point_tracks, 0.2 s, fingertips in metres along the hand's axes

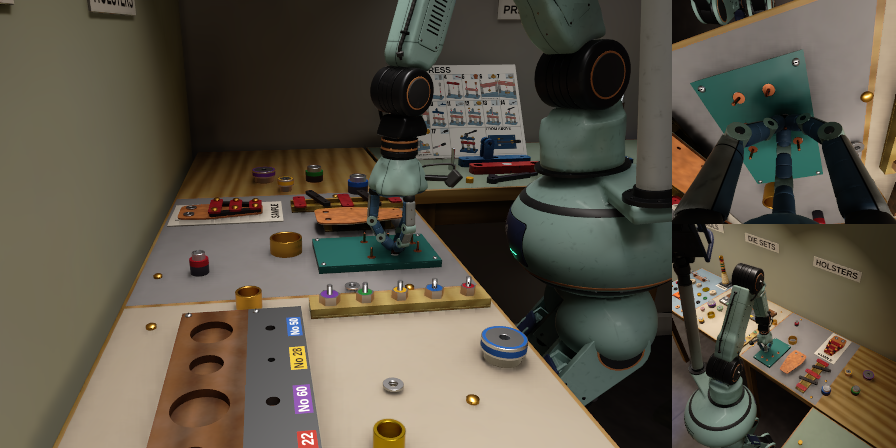R 101 31 944, 0 94 34, -61 27 -75, 0, tips 0 -7 146, 8 5 146, -7 4 146. Base. Camera 379, 0 -94 -33
0: (397.3, 172.4, 0.903)
1: (397.5, 239.3, 0.952)
2: (391.2, 242.8, 0.937)
3 thumb: (0.000, -0.007, 0.146)
4 index: (0.008, 0.005, 0.146)
5 middle: (-0.007, 0.004, 0.146)
base: (0.000, 0.000, 0.000)

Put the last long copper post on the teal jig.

0: (396.7, 173.8, 0.903)
1: (396.9, 240.6, 0.951)
2: (390.7, 244.1, 0.936)
3 thumb: (0.000, -0.003, 0.144)
4 index: (0.002, 0.002, 0.143)
5 middle: (-0.001, 0.002, 0.143)
